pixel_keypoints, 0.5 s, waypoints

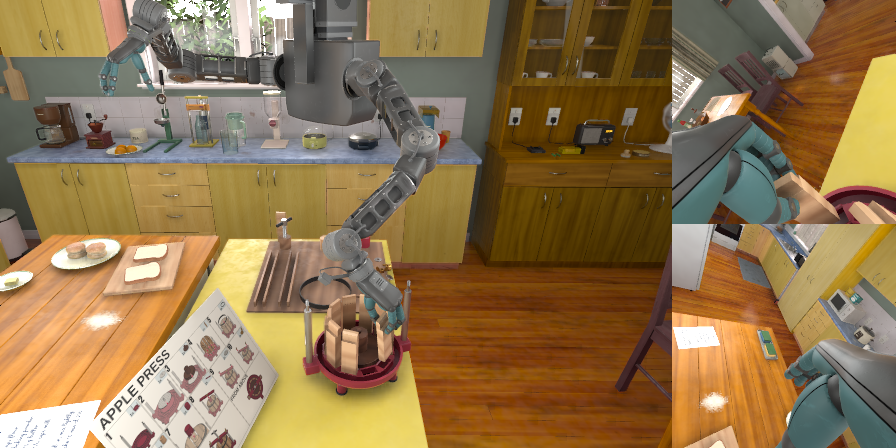R -583 -383 1175, 0 90 44, -67 33 -67, 96, tips 15 -12 123, 21 106 124, 4 106 125, -13 107 122. L 115 240 983, 12 83 55, -83 -22 51, 13, tips 15 -32 124, 24 -59 126, 7 -60 125, -10 -43 56. Base. Camera 1692, 0 -90 -44

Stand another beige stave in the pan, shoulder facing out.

R286230500 L543604510543656505550660511t501486496i498508497m499507497r500500500 B500500500
